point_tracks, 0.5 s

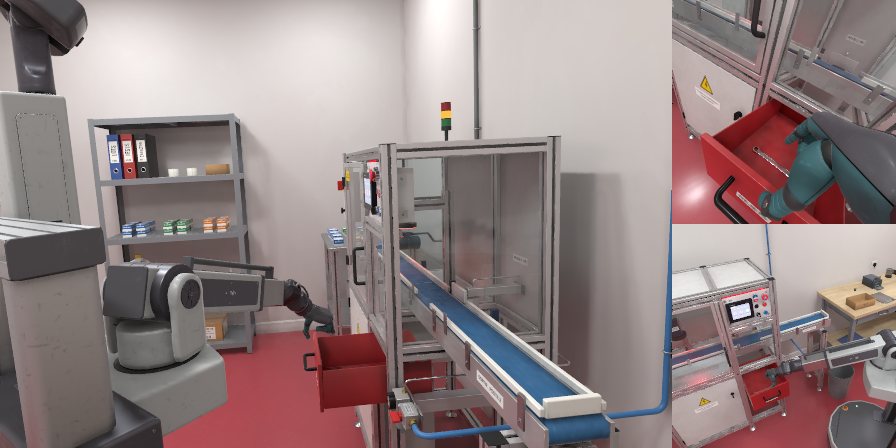R -53 379 1559, -1 90 44, 96 -12 27, 47, tips 16 2 122, 15 92 122, 6 36 87, -9 32 78, -18 32 70. Camera 1397, -5 -99 -13
0: (319.4, 303.5, 1.507)
1: (310.4, 333.7, 1.550)
2: (328.9, 330.1, 1.568)
3: (0.016, 0.002, 0.122)
4: (0.015, 0.092, 0.122)
5: (0.006, 0.036, 0.087)
6: (-0.009, 0.032, 0.078)
7: (-0.018, 0.032, 0.070)

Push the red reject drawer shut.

0: (281.9, 322.9, 1.505)
1: (282.0, 355.8, 1.538)
2: (298.8, 346.4, 1.566)
3: (0.016, 0.003, 0.122)
6: (-0.008, 0.032, 0.077)
7: (-0.017, 0.032, 0.070)
